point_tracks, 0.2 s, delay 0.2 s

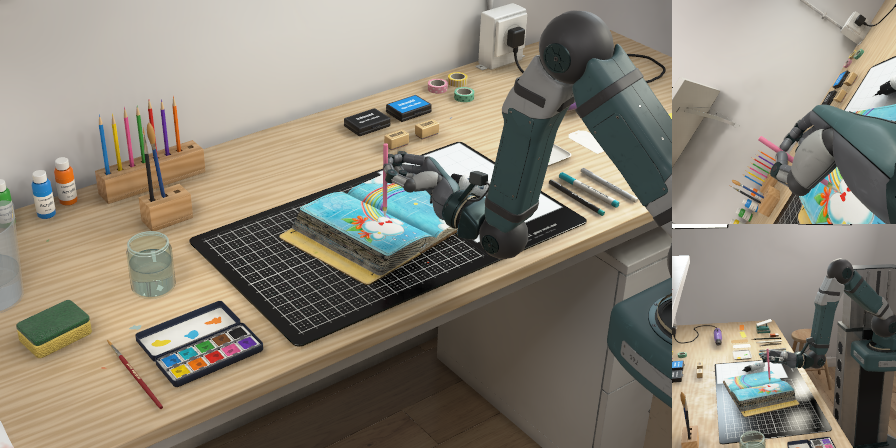R 74 -97 1840, -98 -21 -3, 8 -51 86, 0, tips 18 37 106, 19 54 108, 6 45 63. Camera 1832, -2 -84 -55
0: (451.1, 179.6, 1.843)
1: (379.6, 166.8, 1.831)
2: (380.2, 161.2, 1.848)
3: (0.018, 0.037, 0.106)
4: (0.019, 0.054, 0.108)
5: (0.006, 0.045, 0.063)

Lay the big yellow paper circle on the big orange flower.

0: (450.1, 173.6, 1.841)
1: (377.7, 164.1, 1.833)
2: (378.5, 158.4, 1.850)
3: (0.018, 0.050, 0.100)
4: (0.023, 0.038, 0.095)
